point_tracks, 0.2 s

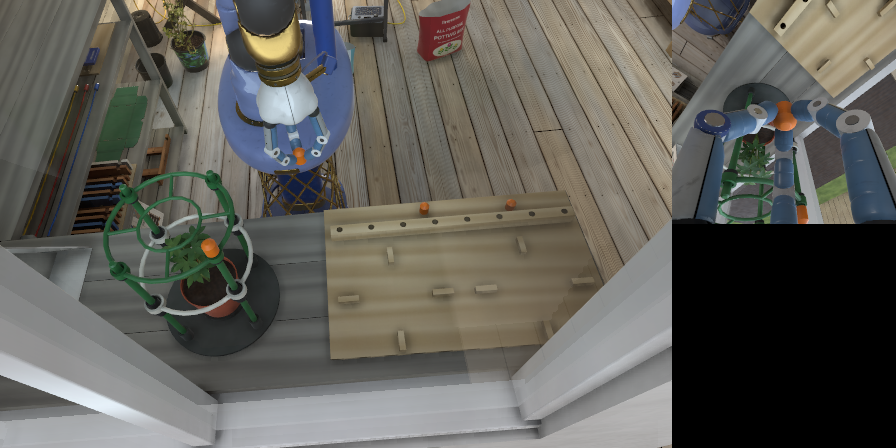R -62 -118 747, 10 59 80, 28 76 -59, 15, tips 0 -15 146, 14 8 146, -13 8 146. Base. Camera 887, -7 -54 -84
0: (283.6, 90.7, 0.651)
1: (295.1, 143.9, 0.757)
2: (300.0, 158.1, 0.736)
3: (0.000, -0.015, 0.146)
4: (0.014, 0.008, 0.146)
5: (-0.013, 0.008, 0.146)
base: (0.000, 0.000, 0.000)

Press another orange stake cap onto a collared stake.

0: (247.0, 79.5, 0.619)
1: (264.4, 139.7, 0.722)
2: (267.4, 148.1, 0.709)
3: (0.000, -0.002, 0.140)
4: (-0.002, -0.001, 0.136)
5: (0.003, -0.001, 0.136)
